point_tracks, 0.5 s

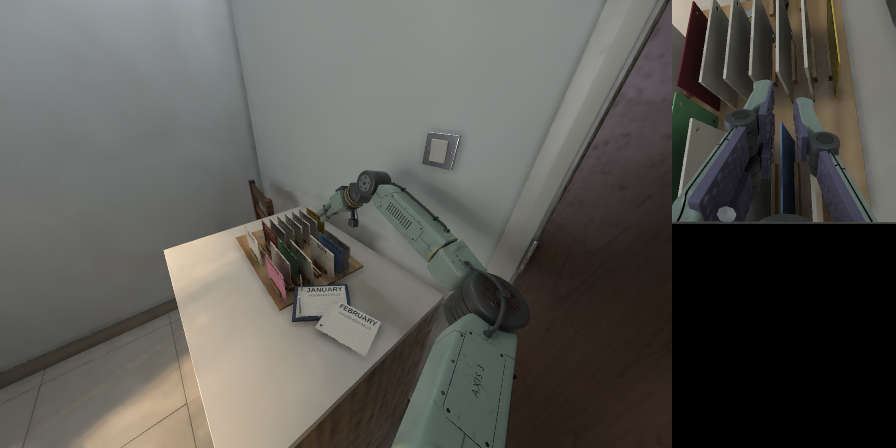R -35 -33 785, -55 30 78, 80 -8 60, 14. Base. Camera 552, 0 -87 -50
0: (345.3, 200.6, 0.692)
1: (321.1, 213.9, 0.775)
2: (329.1, 213.3, 0.795)
base: (0.000, 0.000, 0.000)

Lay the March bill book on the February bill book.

0: (332.3, 204.1, 0.745)
1: (314.6, 215.9, 0.839)
2: (322.1, 213.5, 0.857)
